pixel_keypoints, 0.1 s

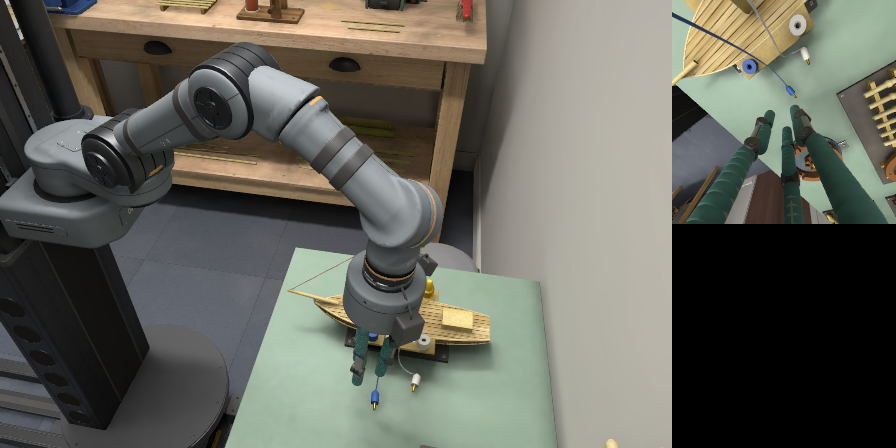R 44 210 802, -10 75 65, 99 12 2, 29. Base. Camera 801, 0 -74 -67

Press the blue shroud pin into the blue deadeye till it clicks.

R543656520521722526553731517 B500500500
